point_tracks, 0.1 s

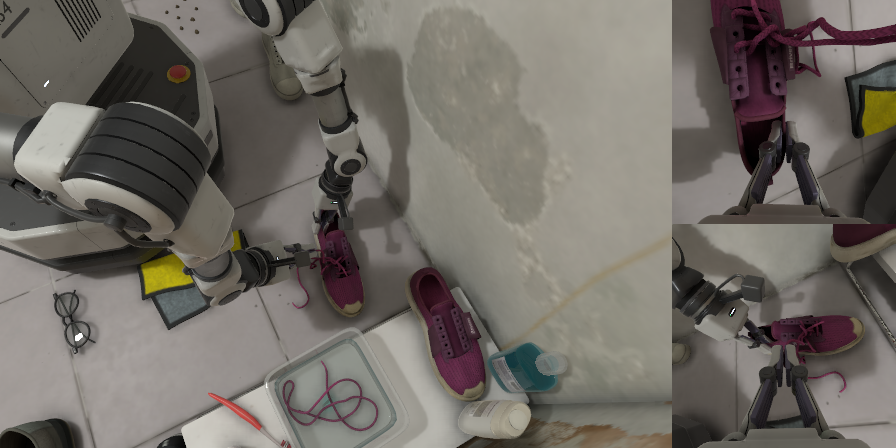R -57 55 834, 58 -14 81, 25 97 -1, 2. L -37 6 962, -26 64 72, -93 2 -36, 4. Camera 947, 5 -40 -91
0: (262.6, 263.9, 0.737)
1: (304.6, 245.3, 0.834)
2: (307.3, 256.1, 0.834)
10: (332.3, 188.9, 0.875)
11: (313.8, 225.7, 0.958)
12: (323.6, 225.5, 0.966)

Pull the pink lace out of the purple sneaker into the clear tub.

0: (250.7, 262.5, 0.752)
1: (291.8, 244.5, 0.851)
2: (294.4, 254.0, 0.851)
10: (332.4, 188.7, 0.875)
11: (314.6, 225.7, 0.958)
12: (323.1, 225.5, 0.965)
